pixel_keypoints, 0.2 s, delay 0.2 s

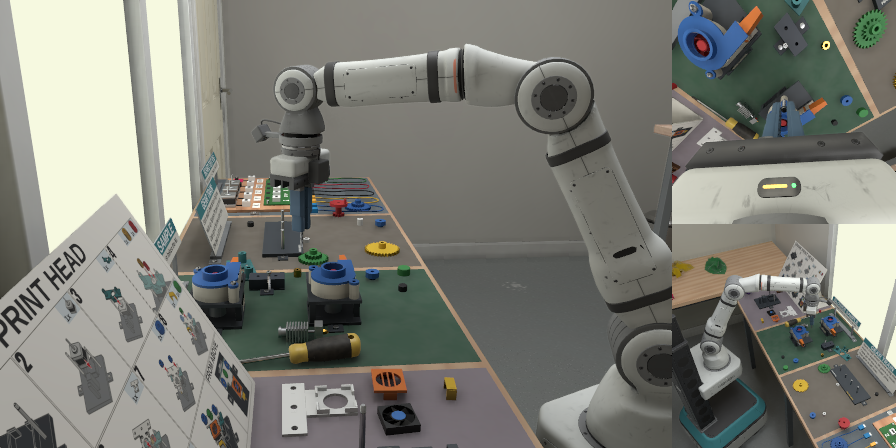R -59 -2 955, -2 95 32, 50 -27 82, 8. Camera 1244, 1 -95 -31

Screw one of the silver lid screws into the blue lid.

R512411439508522443513517438
